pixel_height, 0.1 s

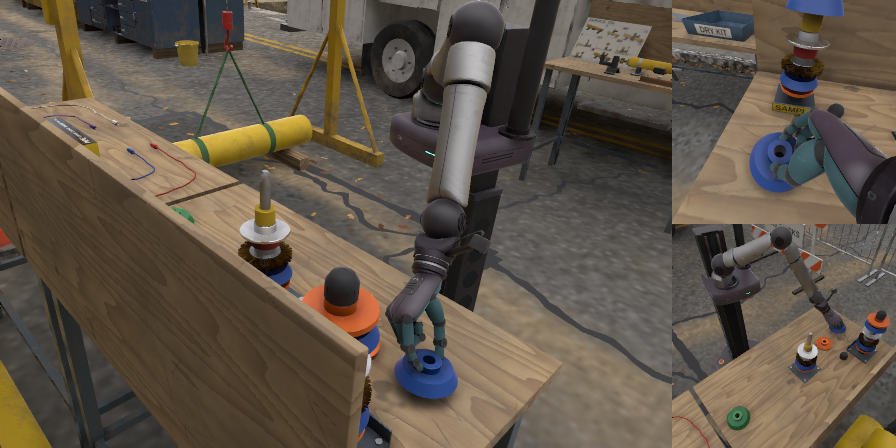R 186 595 643, 28 87 -41, -83 0 -56, 21, tips 14 20 124, 18 69 126, 6 43 66, -10 40 59, -21 40 53. Base. Camera 653, 3 48 88, 100 -6 0

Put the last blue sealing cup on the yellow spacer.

R409322111500505500486t504515497i499484496m500500497r500501499l500501499 B500500500
